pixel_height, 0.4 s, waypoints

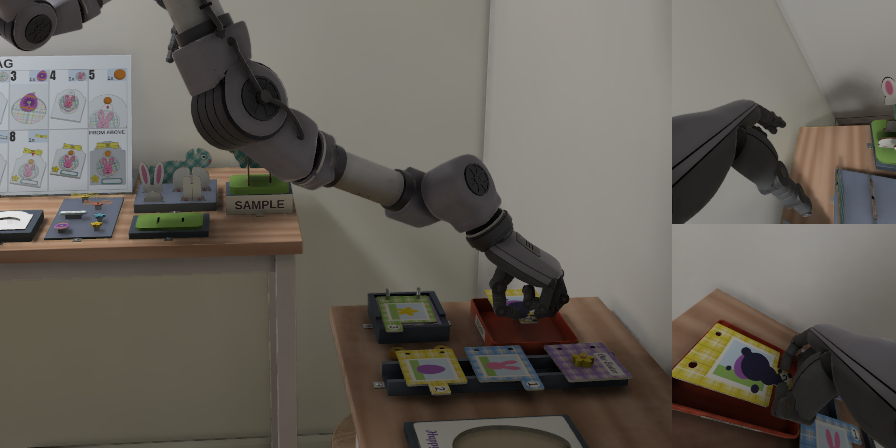R 266 572 1331, 0 100 3, 99 1 -11, 10, tips 15 28 108, 22 61 109, 5 44 67, -12 41 60, -27 38 54. L -286 327 2130, 0 100 0, -73 0 -68, 96, tips 15 12 123, 26 -105 124, 5 -106 125, -16 -106 122, -40 -102 103. Base. Camera 609, 0 31 95, 100 0 0

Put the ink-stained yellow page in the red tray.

R528323033500500499490t501503499i500498499m500500500r500500501l500500500 L194053282 B500500500
